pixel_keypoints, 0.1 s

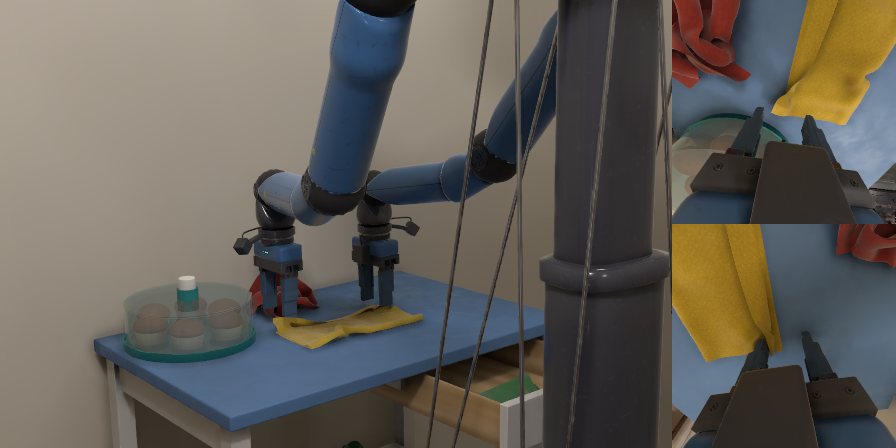R 83 148 2021, 4 98 20, -60 -14 79, 50. L -107 154 1877, 3 98 20, 61 14 -78, 56. Base. Camera 1401, -3 -98 -20

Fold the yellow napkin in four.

R534517503547608503526598503 L441528500
